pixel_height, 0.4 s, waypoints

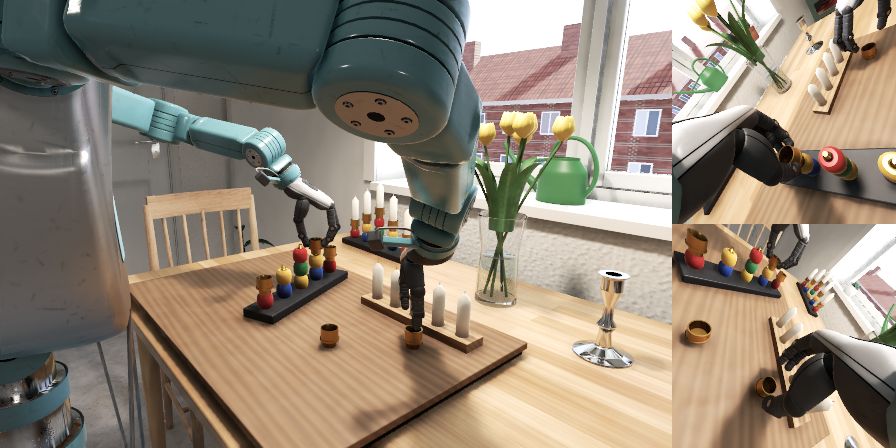R 122 290 642, 0 100 0, 4 0 100, 52, tips 15 13 124, 24 80 125, 7 81 125. L -43 245 901, -1 100 0, -99 -1 -11, 22, tips 15 -27 124, 24 -64 125, 6 -64 124. Base. Camera 374, 0 23 97, 100 0 0

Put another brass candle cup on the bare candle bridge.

R413310084500500500499t500500500i500499500m500500500 L315241125500572499484t500484496i499507498m500506499 B500500500
